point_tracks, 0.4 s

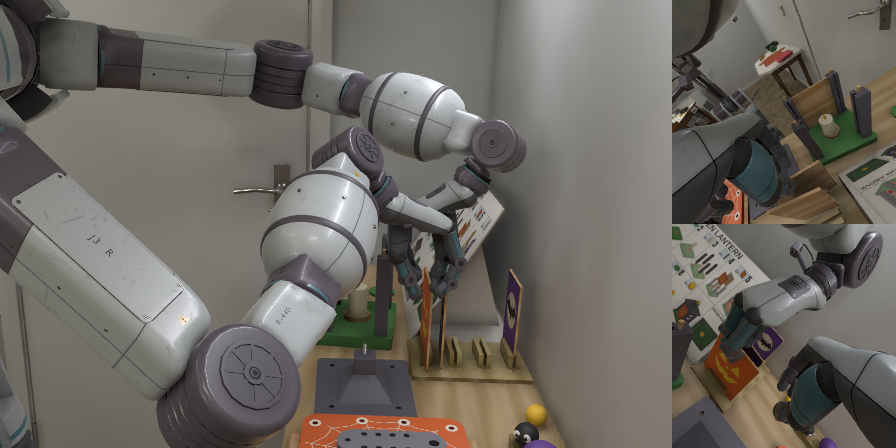R 146 100 1107, 11 97 20, 95 -16 25, 18, tips 21 39 153, 30 77 155, 6 77 155. L 163 79 1230, 2 96 27, 100 -1 -4, 16, tips 22 -40 153, 30 -76 155, 6 -76 155. Base. Camera 1414, 2 -96 -27
0: (418.6, 212.6, 1.083)
1: (414.0, 286.9, 1.102)
2: (435.5, 282.7, 1.112)
3: (0.021, 0.039, 0.153)
4: (0.030, 0.077, 0.155)
5: (0.006, 0.077, 0.155)
10: (426.3, 202.2, 1.198)
11: (434.9, 266.6, 1.230)
12: (415.2, 266.7, 1.231)
13: (0.022, -0.040, 0.153)
14: (0.030, -0.076, 0.155)
15: (0.006, -0.076, 0.155)
base: (0.000, 0.000, 0.000)

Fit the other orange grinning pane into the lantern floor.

0: (418.5, 212.6, 1.083)
1: (413.9, 286.9, 1.102)
2: (435.5, 282.6, 1.112)
3: (0.022, 0.039, 0.154)
10: (423.7, 207.3, 1.201)
11: (432.4, 271.4, 1.233)
12: (412.7, 271.5, 1.234)
13: (0.022, -0.039, 0.153)
